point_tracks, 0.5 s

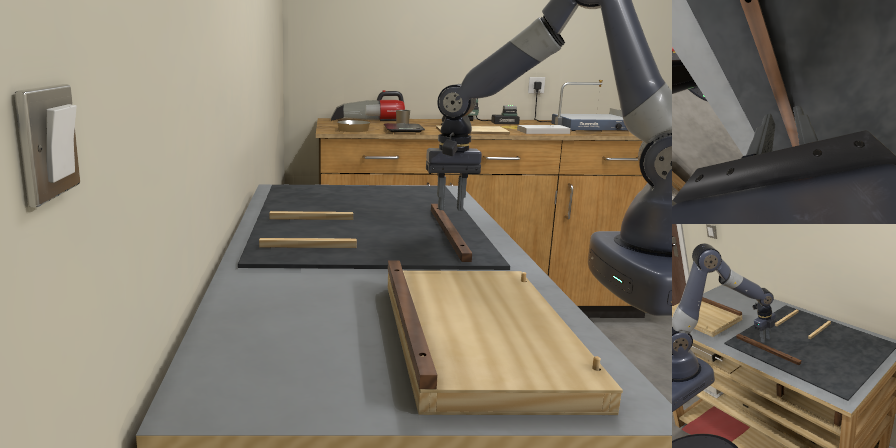R 252 -43 1398, -1 96 26, -100 -1 0, 30. Base. Camera 409, 1 -96 -27
0: (453.0, 149.0, 1.367)
1: (461.1, 203.4, 1.398)
2: (438.4, 203.2, 1.398)
base: (0.000, 0.000, 0.000)

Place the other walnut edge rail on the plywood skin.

0: (452.5, 154.4, 1.376)
1: (460.7, 208.2, 1.408)
2: (438.1, 208.1, 1.408)
